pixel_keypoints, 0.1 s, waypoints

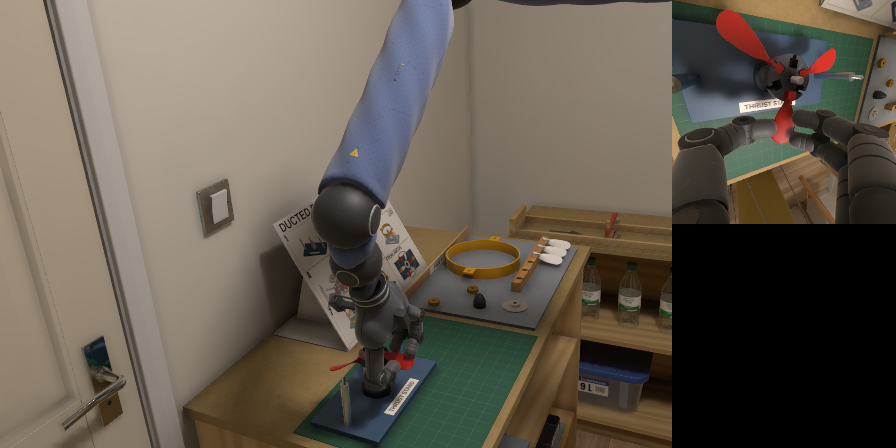R 109 234 1094, 30 69 66, 46 -71 53, 16, tips 0 -21 159, 15 18 160, -15 18 160. Base. Camera 705, -10 -93 -35

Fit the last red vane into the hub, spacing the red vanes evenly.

R544642500560710504565696497t500503499i500497499m500499499 B500500500
